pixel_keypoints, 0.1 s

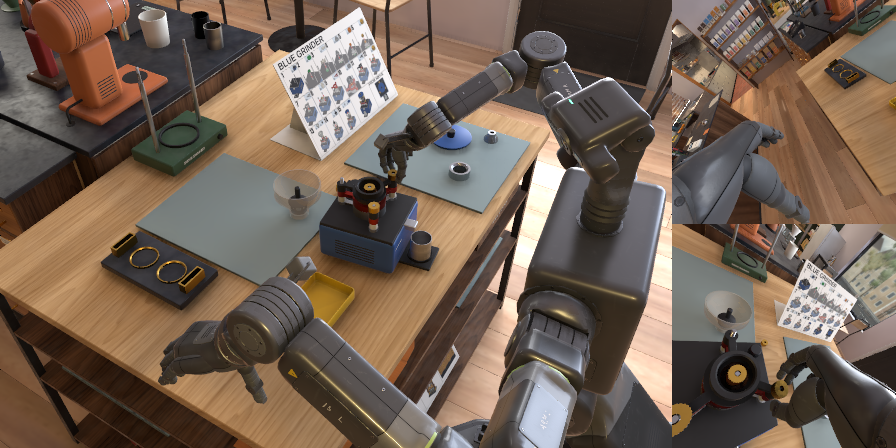R 135 -120 1531, 2 74 67, -43 -61 67, 29, tips 15 24 124, 24 69 125, 6 69 125, -10 40 66, -21 39 60. L -152 204 865, 2 73 68, 90 29 -34, 96, tips 15 12 123, 21 -106 124, 4 -106 125, -13 -107 122, -28 -104 102. Base. Camera 1142, -2 -73 -68

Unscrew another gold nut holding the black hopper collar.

R558359500556431501556415500t500499500i500500500m500500500r500500500l500500500 L370644500422753500349705500 B500500500
